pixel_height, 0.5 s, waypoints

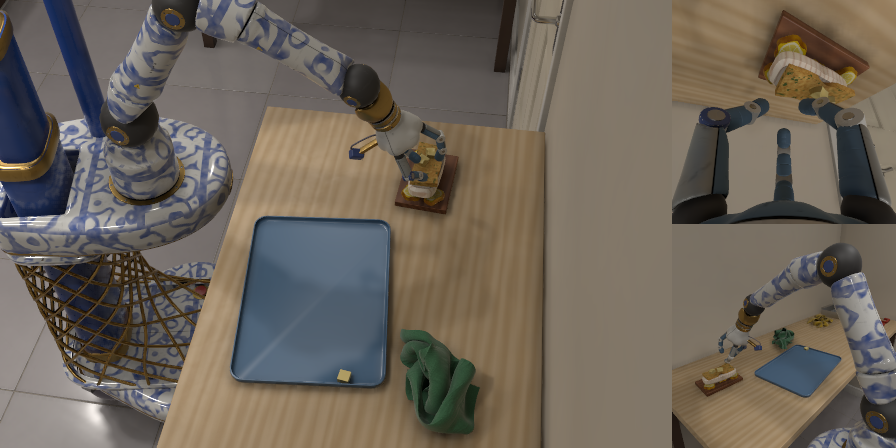R 137 1165 1120, 50 86 9, 25 -24 94, 40, tips 0 -28 147, 24 14 147, -24 14 147. Base. Camera 1274, -2 77 64, 100 3 0

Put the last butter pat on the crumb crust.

R397218122502570499501t500500500i500500500m500500500 B500500500
